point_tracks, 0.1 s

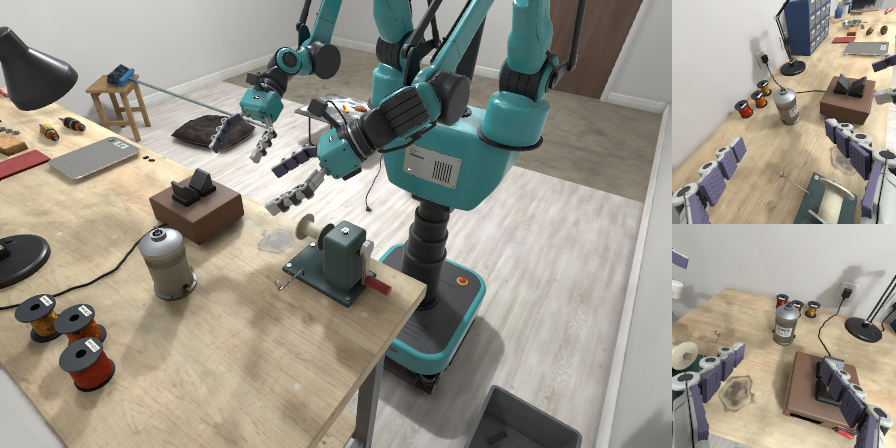R -226 -155 875, -40 87 -28, -87 -26 42, 106. L -110 -61 697, -85 44 29, -4 -61 80, 109. Camera 1514, 1 -78 -63
0: (257.5, 109.6, 0.909)
1: (255.2, 158.1, 0.849)
2: (211.8, 147.4, 0.902)
10: (330.3, 154.8, 0.662)
11: (275.6, 170.1, 0.748)
12: (269.3, 209.6, 0.646)

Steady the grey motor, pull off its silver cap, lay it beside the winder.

0: (246.7, 134.4, 0.886)
1: (240.3, 186.0, 0.825)
2: (197.5, 170.8, 0.877)
10: (293.2, 168.2, 0.659)
11: (247.2, 180.7, 0.752)
12: (230.2, 220.6, 0.654)
